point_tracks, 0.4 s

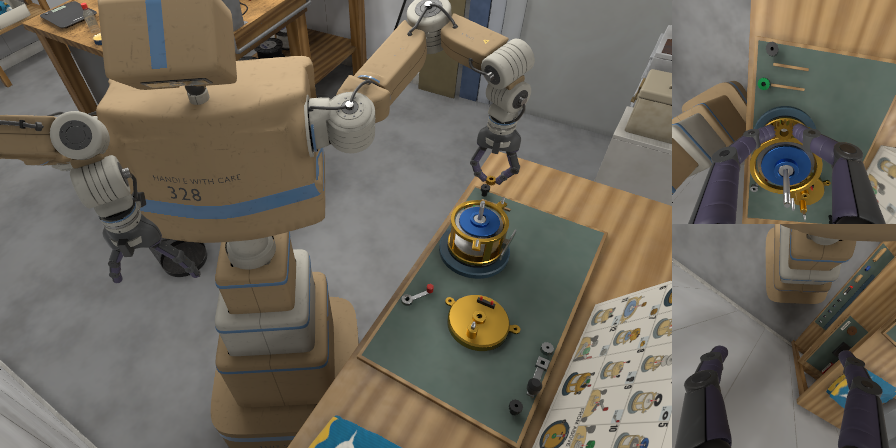R -337 94 921, 8 67 74, 100 -7 -4, 126, tips 0 -74 146, 0 74 147. L 371 -110 1177, 9 67 74, 92 24 -33, 17, tips 0 17 145, 0 -17 146. Base. Camera 999, -8 -67 -74
0: (129.5, 230.9, 0.832)
1: (116.2, 275.9, 0.924)
2: (193.0, 270.7, 0.917)
3: (0.000, -0.074, 0.146)
4: (0.000, 0.074, 0.147)
10: (498.3, 136.5, 1.089)
11: (498.5, 178.4, 1.171)
12: (482.6, 175.2, 1.183)
13: (0.000, 0.017, 0.145)
14: (0.000, -0.017, 0.146)
base: (0.000, 0.000, 0.000)

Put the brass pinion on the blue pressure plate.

0: (128.6, 231.8, 0.832)
1: (115.5, 276.7, 0.924)
2: (192.3, 271.5, 0.917)
10: (494.4, 143.1, 1.005)
11: (491.2, 187.0, 1.090)
12: (480.7, 184.8, 1.097)
13: (0.000, 0.003, 0.139)
14: (0.000, 0.006, 0.136)
